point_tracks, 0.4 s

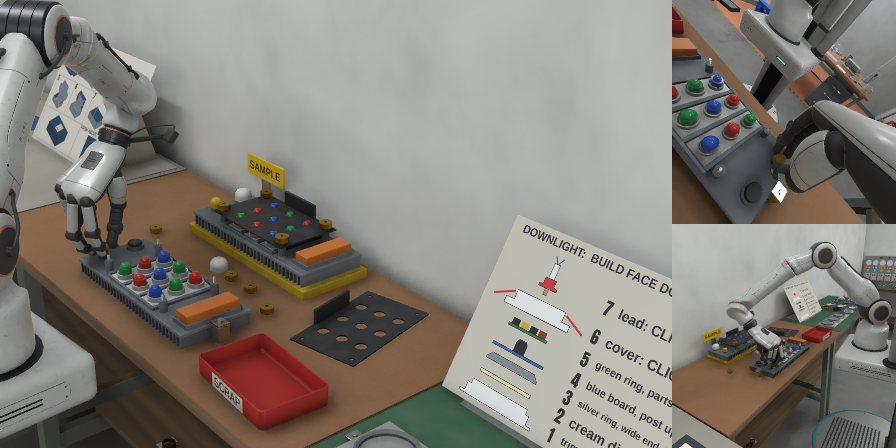R -452 38 1960, 0 90 43, -53 37 -76, 16, tips 22 45 176, 35 81 178, 8 85 178, -14 61 80, -31 60 72. Base. Camera 909, 1 -91 -41
0: (95.3, 186.1, 1.908)
1: (108.5, 239.3, 1.974)
2: (95.3, 246.5, 1.946)
3: (0.022, 0.045, 0.176)
4: (0.035, 0.081, 0.178)
5: (0.008, 0.085, 0.178)
6: (-0.014, 0.061, 0.080)
7: (-0.031, 0.060, 0.072)
base: (0.000, 0.000, 0.000)

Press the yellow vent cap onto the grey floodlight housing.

0: (95.0, 181.9, 1.905)
1: (109.5, 234.6, 1.973)
2: (93.7, 243.2, 1.940)
3: (0.022, 0.042, 0.176)
4: (0.035, 0.085, 0.178)
5: (0.008, 0.088, 0.178)
6: (-0.014, 0.061, 0.079)
